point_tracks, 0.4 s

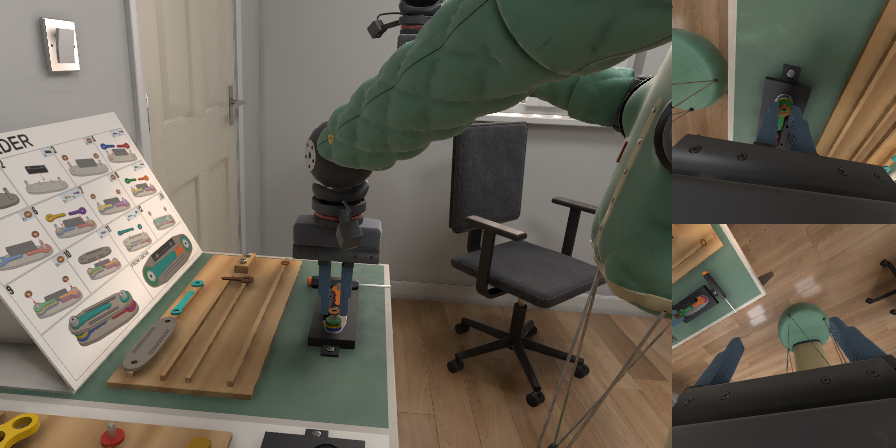R 140 -217 893, -4 95 32, 34 -29 89, 110. L -2 110 665, -4 95 32, -100 -6 7, 15. Base. Camera 1190, 4 -95 -32
0: (416.7, 35.5, 0.855)
1: (403.1, 107.9, 0.835)
2: (417.3, 102.7, 0.951)
10: (337.3, 220.6, 0.626)
11: (321.1, 302.5, 0.666)
12: (346.3, 304.4, 0.664)
base: (0.000, 0.000, 0.000)

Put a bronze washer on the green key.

0: (416.6, 35.5, 0.854)
1: (403.1, 108.0, 0.835)
2: (417.3, 102.7, 0.951)
10: (336.8, 223.0, 0.629)
11: (326.0, 304.8, 0.668)
12: (340.4, 305.9, 0.667)
